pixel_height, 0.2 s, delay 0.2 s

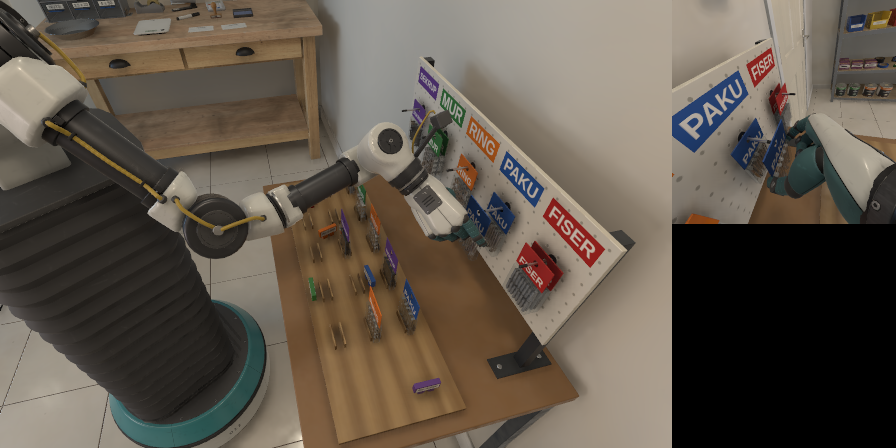R 245 482 465, 69 71 17, 23 1 -97, 39, tips 15 11 124, 15 84 125, 6 45 63, -10 42 56, -22 42 51. Base. Camera 716, -1 71 70, 100 1 0

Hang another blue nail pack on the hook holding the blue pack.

R484223233500501500485t502523496i502478497m500500500r500500500l501499501 B500500500
